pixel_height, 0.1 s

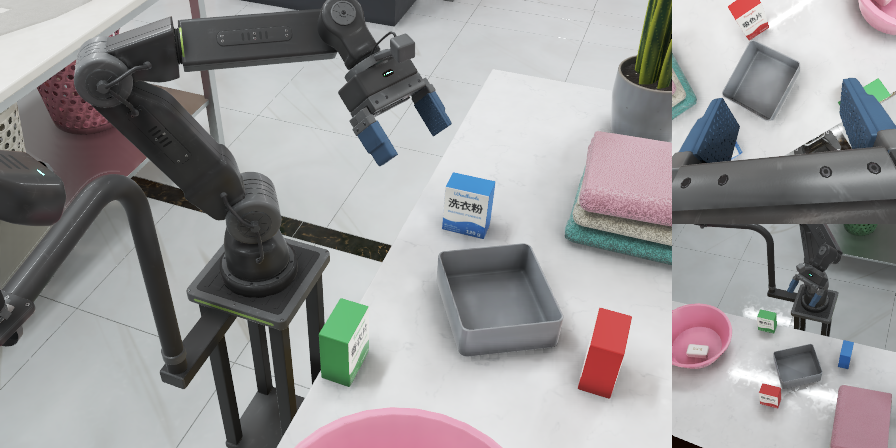R 85 580 857, 50 66 -57, -74 -2 -67, 94. Camera 886, -2 65 76, 100 3 0

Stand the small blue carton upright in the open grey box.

R419138278503491503500
